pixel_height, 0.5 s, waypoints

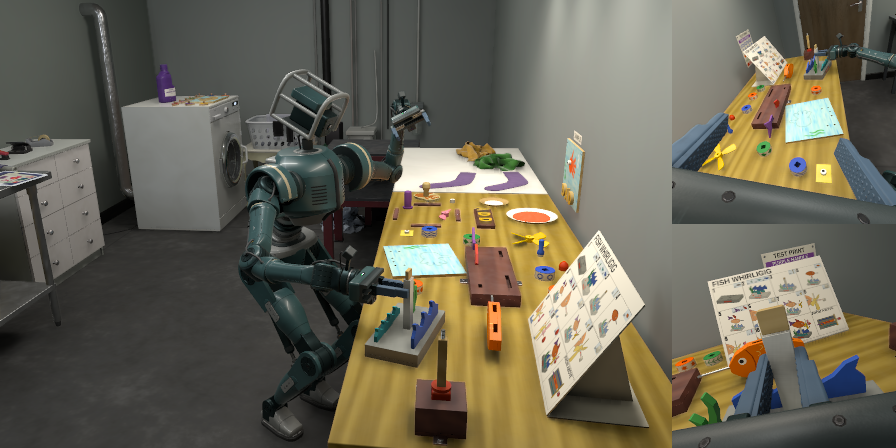R 145 585 1245, 91 0 -42, -42 0 -91, 23. L 270 368 2143, 11 27 -96, -90 44 2, 110. Base. Camera 709, -1 32 95, 100 3 0

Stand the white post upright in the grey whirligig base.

R405293115501500501477 L412129341 B500500500
